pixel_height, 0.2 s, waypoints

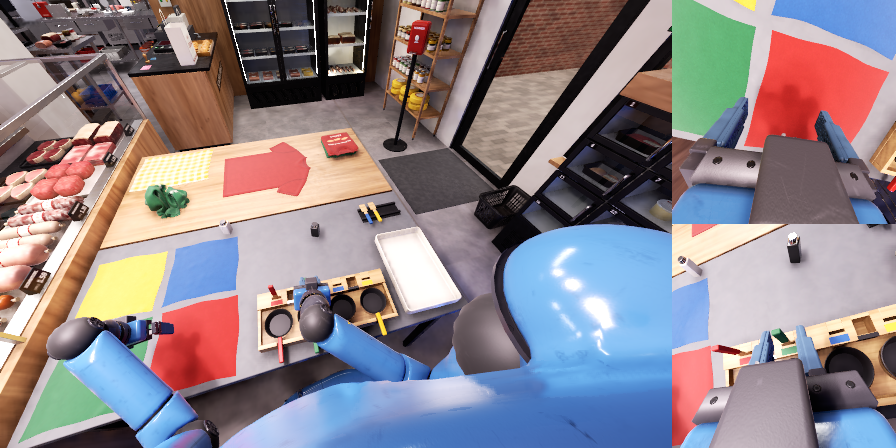R -83 652 310, -19 65 73, 98 10 16, 33. L -536 702 166, -10 97 24, 93 0 37, 94. Base. Camera 820, 0 77 64, 100 0 0

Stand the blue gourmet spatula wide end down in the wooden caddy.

R312276173497511511500 L149335118 B500500500
